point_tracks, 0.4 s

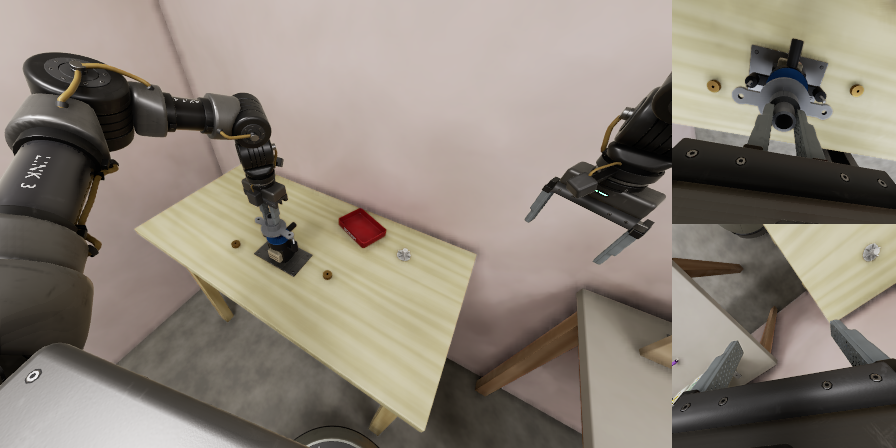R 422 20 468, 0 71 71, -54 -60 60, 110. L -184 -19 722, 0 71 71, 84 38 -38, 26. Base. Camera 675, 0 -71 -71
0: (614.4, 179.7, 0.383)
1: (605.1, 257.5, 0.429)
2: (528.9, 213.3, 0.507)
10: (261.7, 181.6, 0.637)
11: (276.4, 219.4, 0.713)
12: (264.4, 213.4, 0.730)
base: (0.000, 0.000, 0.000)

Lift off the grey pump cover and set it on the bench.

0: (614.6, 179.7, 0.383)
1: (605.2, 257.6, 0.429)
2: (528.9, 213.3, 0.506)
10: (229.7, 201.0, 0.623)
11: (247.1, 236.9, 0.701)
12: (237.6, 231.5, 0.715)
